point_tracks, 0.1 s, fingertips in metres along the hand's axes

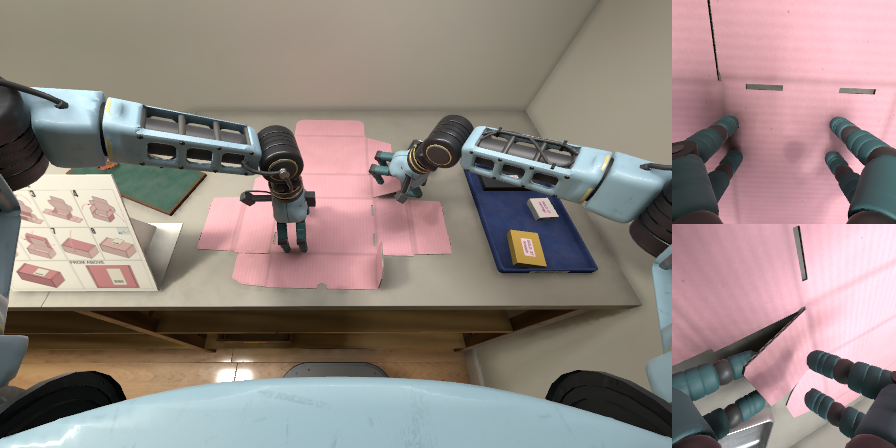R 133 -105 673, -27 16 95, -88 -44 -18, 34, tips 19 -25 109, 19 25 110, -19 25 110, -19 -23 108. L -88 10 606, 0 53 85, -1 -85 53, 81, tips 18 49 131, 19 -49 131, -19 -49 131, -19 49 130. Base. Head 0 58. Camera 535, 0 -53 -85
0: (414.5, 162.9, 0.559)
1: (397.1, 185.8, 0.678)
2: (378.9, 175.7, 0.668)
3 thumb: (0.019, -0.025, 0.109)
4 index: (0.019, 0.025, 0.110)
5 middle: (-0.019, 0.025, 0.110)
6 ring: (-0.019, -0.023, 0.108)
10: (287.7, 194.2, 0.504)
11: (297.2, 208.9, 0.632)
12: (294.3, 247.5, 0.579)
13 thumb: (0.018, 0.049, 0.131)
14 index: (0.019, -0.049, 0.131)
15 middle: (-0.019, -0.049, 0.131)
16 ring: (-0.019, 0.049, 0.130)
base: (0.000, 0.000, 0.000)
head: (-0.001, 1.011)

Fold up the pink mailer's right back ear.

0: (413.3, 152.3, 0.558)
1: (393.2, 182.6, 0.670)
2: (374.4, 173.8, 0.658)
3 thumb: (0.019, -0.025, 0.110)
6 ring: (-0.019, -0.024, 0.109)
10: (288.5, 198.8, 0.512)
11: (297.6, 212.4, 0.641)
12: (294.5, 250.4, 0.588)
14 index: (0.019, -0.049, 0.132)
15 middle: (-0.019, -0.054, 0.132)
